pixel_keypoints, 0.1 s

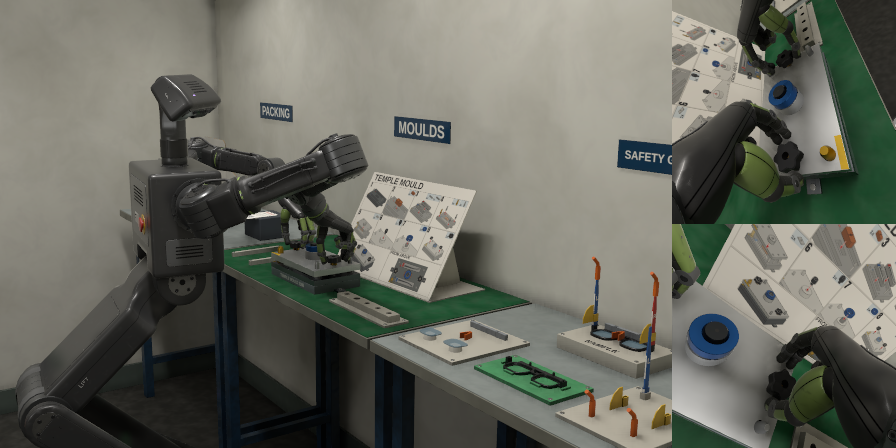R -4 87 2118, 1 97 22, 84 -13 53, 46, tips 15 16 124, 24 77 126, 6 77 125, -10 40 66, -21 39 59. L -112 50 2277, 0 98 19, -77 -12 62, 47, tips 16 -16 124, 23 -78 126, 7 -78 125, -10 -40 66, -21 -39 59. Base. Camera 600, -1 -98 -20

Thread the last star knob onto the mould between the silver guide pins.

R497481500491552498504545502t500500500i500500500m500500500r500500500l500500500 L459462500448524497472526503t500500500i500500500m500500500r500500499l500500500
